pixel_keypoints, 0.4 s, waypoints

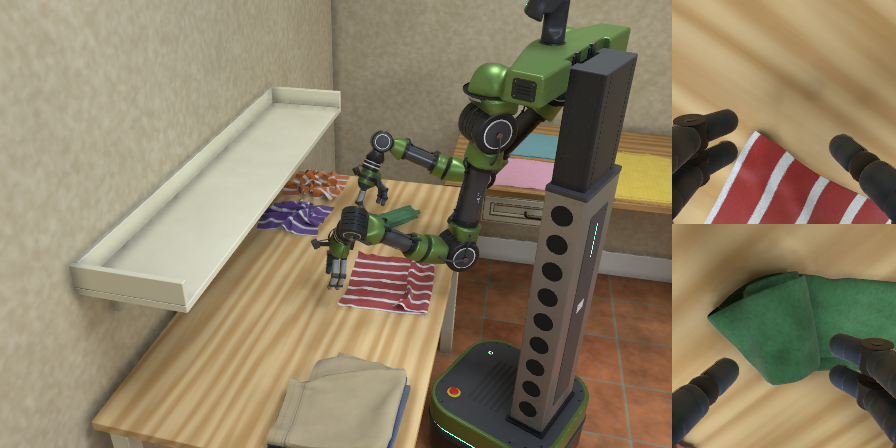R 127 -63 2241, 13 80 59, 74 -47 48, 59, tips 0 -39 145, 12 38 146, -12 37 147. L -13 156 1882, -20 86 46, -21 -50 84, 60, tips 0 39 145, 12 -38 146, -12 -38 146. Base. Camera 1182, -2 -86 -51

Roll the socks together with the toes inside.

R530435505521488504546468505t500484500i500516500m500516500 L503526500492565502497591498t500501500i500500500m500500500 B500500500
